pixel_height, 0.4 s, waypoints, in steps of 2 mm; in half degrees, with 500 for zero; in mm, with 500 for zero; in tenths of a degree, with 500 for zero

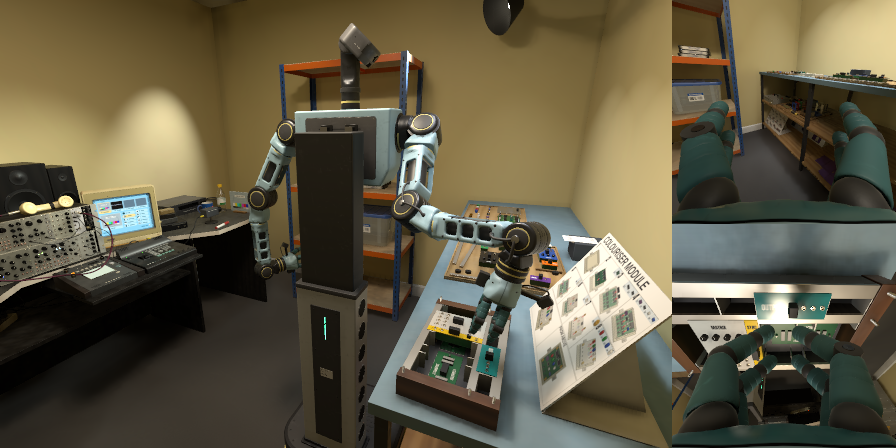R 316 436 649, -24 97 8, -46 -4 -89, 17, tips 19 -17 132, 19 16 131, -19 16 131, -19 -16 131. L -119 554 1406, 85 -10 51, 51 -4 -86, 112, tips 19 66 131, 19 -66 131, -19 -66 131, -19 66 131. Base. Camera 1401, -1 28 96, 100 2 0

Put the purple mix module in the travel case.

R488286496502445501499t499501500i500500500m500500500r500500500 L310253424500500500500
